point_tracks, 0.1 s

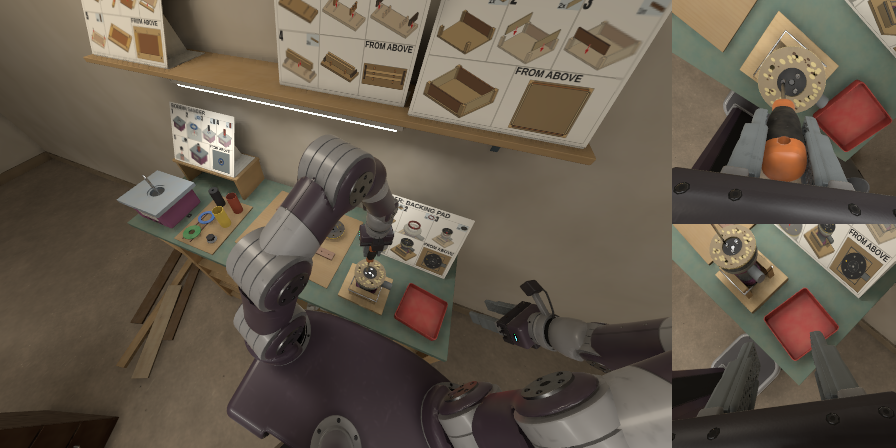R 383 228 581, -29 10 95, 87 -39 31, 50. L 118 91 743, 1 60 80, 100 -4 2, 33. Base. Camera 977, 0 -61 -80
0: (535.7, 326.4, 0.467)
1: (473.6, 318.0, 0.570)
2: (491.6, 304.0, 0.592)
10: (375.8, 229.4, 0.647)
11: (378.7, 250.1, 0.743)
12: (362.8, 250.8, 0.742)
base: (0.000, 0.000, 0.000)

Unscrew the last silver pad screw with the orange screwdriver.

0: (535.6, 326.4, 0.467)
1: (473.6, 317.9, 0.570)
2: (491.5, 304.0, 0.592)
10: (375.6, 230.1, 0.647)
11: (373.6, 251.8, 0.741)
12: (367.7, 249.9, 0.746)
